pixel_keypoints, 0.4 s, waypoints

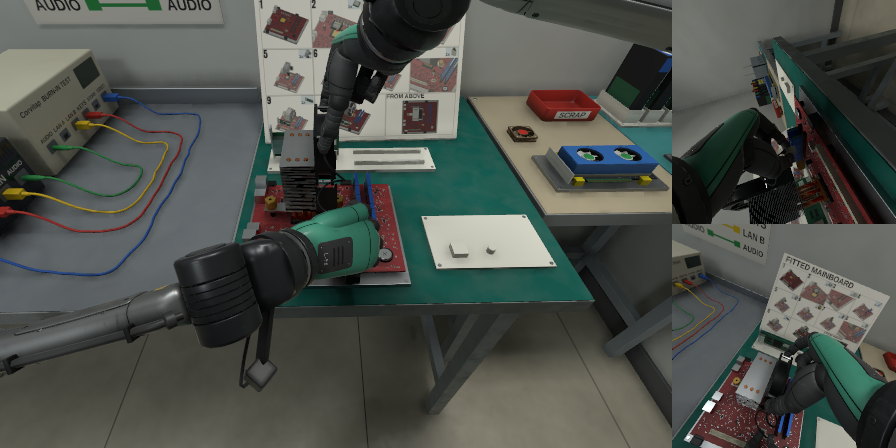R -13 -131 416, -35 63 70, -2 -75 66, 51, tips 15 1 125, 15 89 125, 6 45 62, -10 43 56, -22 42 51. L 11 9 448, -2 -30 95, -100 1 -2, 1, tips 15 -35 124, 16 -56 125, 7 -45 63, -10 -43 56, -22 -41 51. Base. Camera 400, 0 -69 -72

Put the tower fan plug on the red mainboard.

R522200535488367531488334510t502536497i503464494m500499501r500499501l500500500 L512565499502508500514508500t501491498i501509497m500500500r500501500l501501500 B500499500
